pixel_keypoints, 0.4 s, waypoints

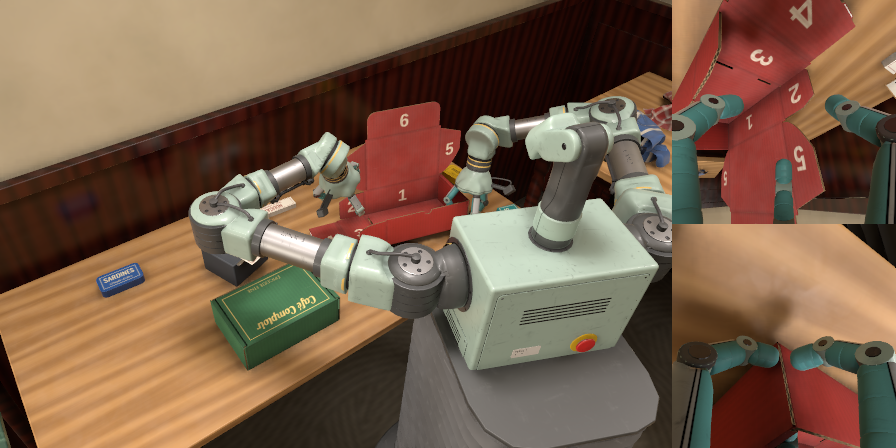R 345 -12 1466, -9 87 48, -85 19 -50, 15, tips 0 -14 132, 12 8 129, -13 12 130. L 27 -70 1365, 19 31 93, -98 15 15, 81, tips 0 49 147, 42 -24 147, -42 -24 147. Base. Camera 1796, 0 -74 -67

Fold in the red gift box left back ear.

R627399463624455481599461464t500472512i523513515m473512516 L501429499489461499532452498t500500500i501500500m500500500 B500500501
